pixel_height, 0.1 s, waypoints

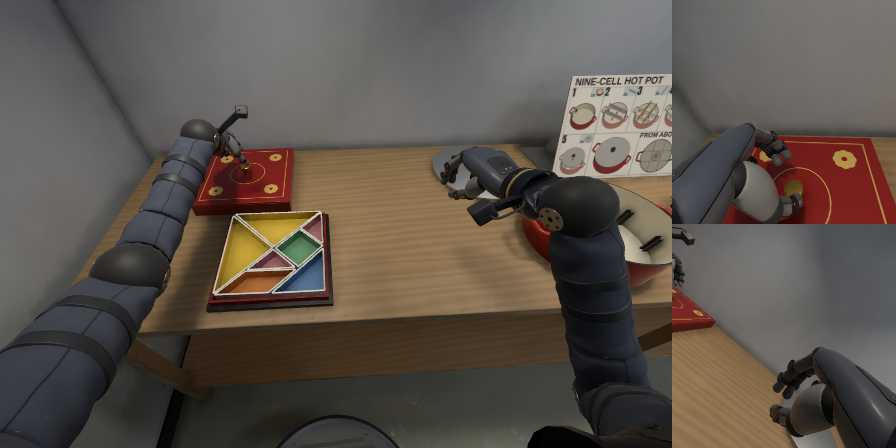R 226 342 410, -12 87 49, -21 -50 84, 13, tips 15 33 125, 24 61 125, 6 61 125, -10 40 66, -22 39 60. L -276 450 679, 28 89 36, 55 16 -82, 43, tips 14 -18 124, 24 -76 126, 6 -76 126, -10 -41 66, -21 -39 60. Base. Camera 559, 0 74 67, 100 0 0

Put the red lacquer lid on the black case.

R476181227500497500499t500500499i500499500m500500500r500500500l500500500 L240154110500498500499t500500500i500500500m500500500r500500500l499499499 B500500499
